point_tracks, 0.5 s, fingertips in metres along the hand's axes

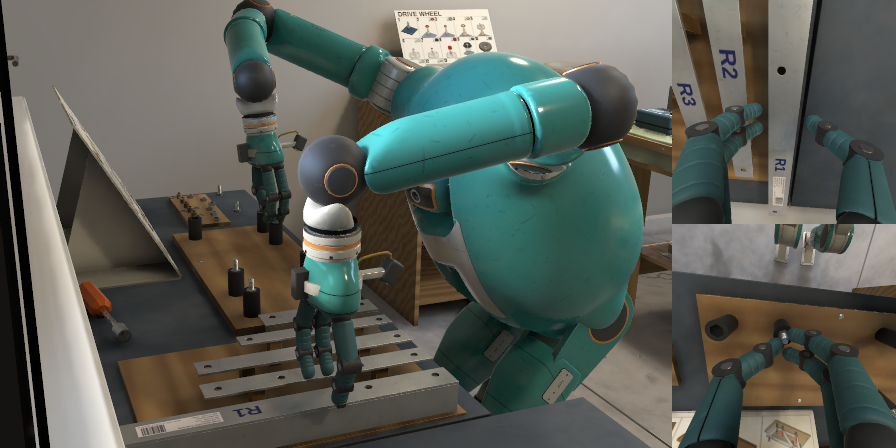R -116 -19 1518, 10 96 26, 50 18 -85, 0, tips 0 -9 145, 12 12 147, -12 5 145. L -8 168 931, -3 94 33, 37 31 -87, 48, tips 0 33 145, 12 -32 147, -12 -32 146. Base. Camera 504, 1 -95 -30
0: (261.7, 146.4, 1.487)
1: (267.6, 211.7, 1.527)
2: (272.6, 213.5, 1.509)
3 thumb: (0.000, -0.009, 0.145)
4 index: (0.012, 0.012, 0.147)
5 middle: (-0.012, 0.005, 0.145)
10: (330.0, 275.5, 0.892)
11: (339.0, 392.0, 0.902)
12: (316.3, 362.6, 0.961)
13 thumb: (0.000, 0.033, 0.145)
14 index: (0.012, -0.032, 0.147)
15 middle: (-0.012, -0.032, 0.146)
base: (0.000, 0.000, 0.000)

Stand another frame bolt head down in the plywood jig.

0: (258.1, 130.7, 1.502)
1: (261.3, 194.8, 1.550)
2: (270.7, 198.4, 1.516)
3 thumb: (0.000, -0.019, 0.145)
4 index: (0.012, 0.018, 0.146)
5 middle: (-0.012, 0.018, 0.146)
10: (330.0, 275.4, 0.892)
11: (339.0, 391.9, 0.902)
12: (316.3, 362.6, 0.961)
